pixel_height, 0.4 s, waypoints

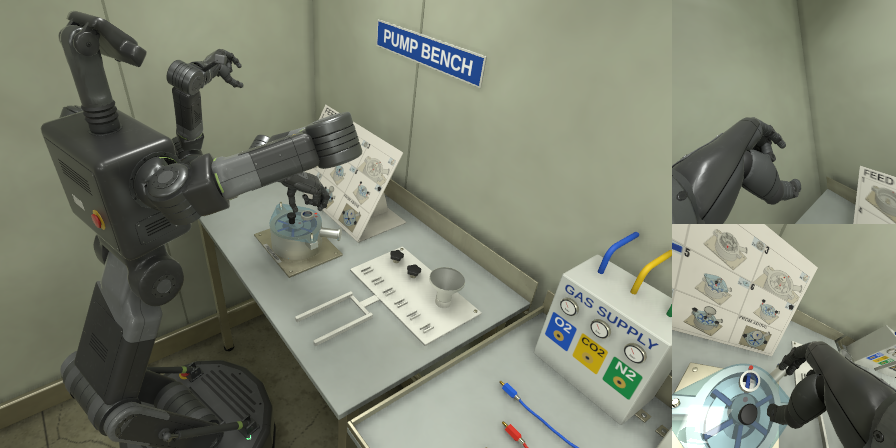R -80 755 1117, 3 100 5, 98 -4 20, 53, tips 15 13 124, 23 80 126, 6 81 125, -10 40 66, -22 40 59. L -288 481 1408, 52 64 56, 14 59 -80, 34, tips 15 -13 124, 15 -81 126, 6 -43 74, -10 -41 66, -21 -39 60. Base. Camera 910, 0 59 81, 100 0 0

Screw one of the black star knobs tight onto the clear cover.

R364225117497518502500t500500500i500500500m500501500r500500500l500500500 L238073429500500500499t500500500m500500500r500500499l500500500 B500500500
